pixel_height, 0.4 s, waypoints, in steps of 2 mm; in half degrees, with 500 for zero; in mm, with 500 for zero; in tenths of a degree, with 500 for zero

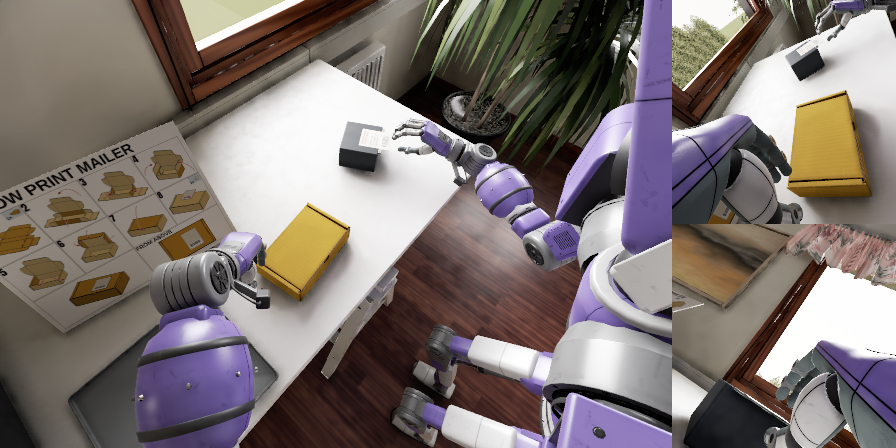R 199 644 673, -80 50 33, -46 -87 19, 31, tips 15 23 124, 21 70 125, 4 70 125, -12 71 122. L -139 564 237, 0 100 -2, -10 -2 -100, 31, tips 15 -24 124, 21 -70 125, 4 -70 125, -12 -71 121. Base. Camera 1464, 2 85 52, 100 -3 0

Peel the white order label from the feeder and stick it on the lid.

R389140409500500500499t500500500i500500500m500500500r500500500 L255271450500498499499t500500500i500500500m500500500r500499500 B500500500
